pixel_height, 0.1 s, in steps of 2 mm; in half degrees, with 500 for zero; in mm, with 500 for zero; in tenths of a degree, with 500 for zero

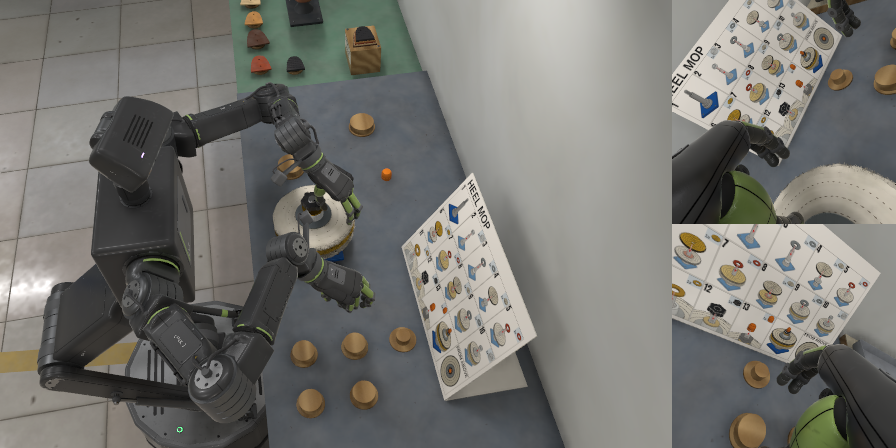R -5 1209 698, 3 100 2, 99 -2 -13, 62, tips 15 8 124, 24 85 125, 6 85 125, -10 41 66, -21 39 59. L -30 1202 930, 0 100 1, -89 0 45, 55, tips 11 -19 124, 23 -90 126, 6 -89 126, -10 -40 66, -21 -39 59. Base. Camera 2182, -2 80 60, 100 2 0

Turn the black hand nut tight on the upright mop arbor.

R344298487500500500501t500500500i500500500m500500500r500500500l500500500 L323210490500492500511t509512501i500500500m500500500r500500500l500500500 B500500500
